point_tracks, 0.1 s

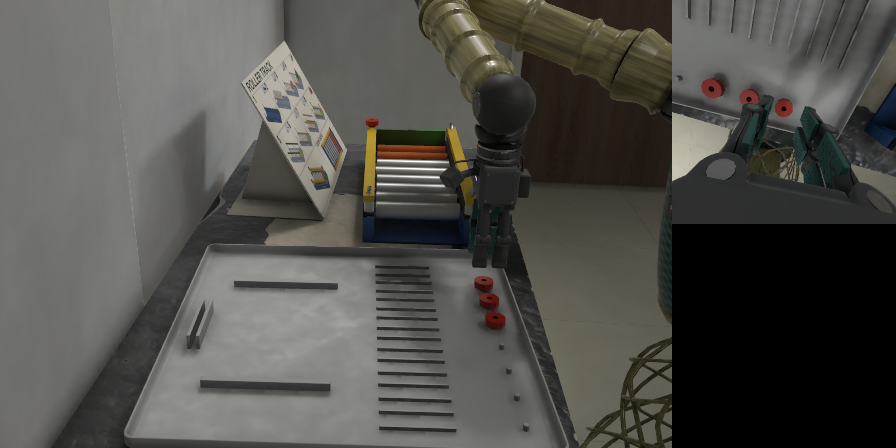R 236 39 1133, -1 91 42, 4 -42 91, 38. Base. Camera 1335, 1 -91 -41
0: (494.7, 176.1, 1.083)
1: (489.4, 256.9, 1.107)
2: (484.0, 240.0, 1.160)
base: (0.000, 0.000, 0.000)

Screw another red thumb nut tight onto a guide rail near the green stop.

0: (494.1, 182.6, 1.088)
1: (488.8, 263.1, 1.111)
2: (483.4, 246.1, 1.164)
